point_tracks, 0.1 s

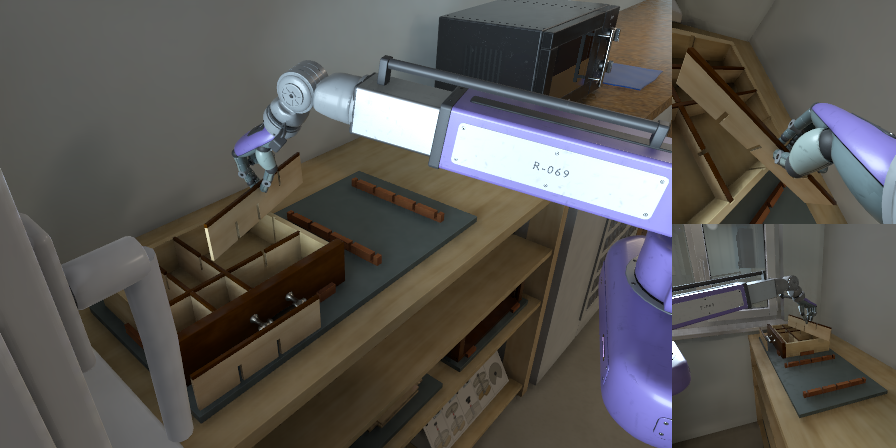R -140 -72 995, 10 75 65, -93 -16 33, 1, tips 16 42 122, 21 59 121, 4 58 123, -9 32 78, -19 33 70. Base. Camera 646, -3 -85 -53
0: (246.6, 128.1, 0.917)
1: (265.0, 184.9, 0.991)
2: (254.8, 183.4, 0.998)
3: (0.016, 0.042, 0.122)
4: (0.021, 0.059, 0.121)
5: (0.004, 0.058, 0.123)
6: (-0.009, 0.032, 0.078)
7: (-0.019, 0.033, 0.070)
base: (0.000, 0.000, 0.000)

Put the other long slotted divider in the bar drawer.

0: (208.2, 138.5, 0.882)
1: (230.9, 197.4, 0.954)
2: (222.5, 194.9, 0.963)
3: (0.016, 0.055, 0.116)
4: (0.021, 0.052, 0.119)
5: (0.004, 0.054, 0.121)
7: (-0.018, 0.032, 0.071)
